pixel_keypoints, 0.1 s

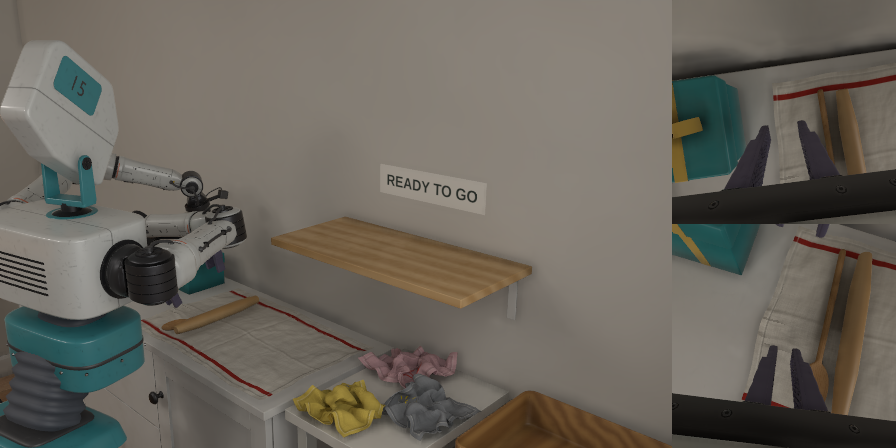R -446 210 1923, 24 80 55, 80 16 -58, 20. L -351 121 2036, 19 89 41, 70 17 -69, 40. Base. Camera 839, -1 -96 -29

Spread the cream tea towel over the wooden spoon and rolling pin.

R316568502328615502337620502 L373525505390583506378575506 B500500500
